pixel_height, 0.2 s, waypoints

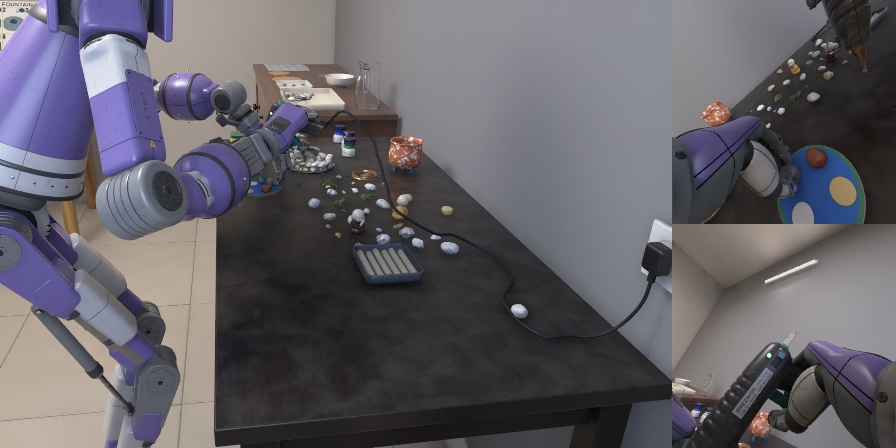R -68 318 1245, 32 43 85, 45 -85 26, 27, tips 15 18 124, 21 62 125, 4 57 124, -12 63 121. L -144 486 1406, 0 100 0, -100 0 9, 18, tips 14 -26 125, 25 -59 126, 6 -60 125, -10 -43 56. Base. Camera 506, 1 39 92, 100 -3 0

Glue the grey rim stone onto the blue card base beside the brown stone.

R298129188500500500485t502510499i500496499m500500500r500500500 L271178020500500500504t500501500i500497500m500497500r500500500 B500500500
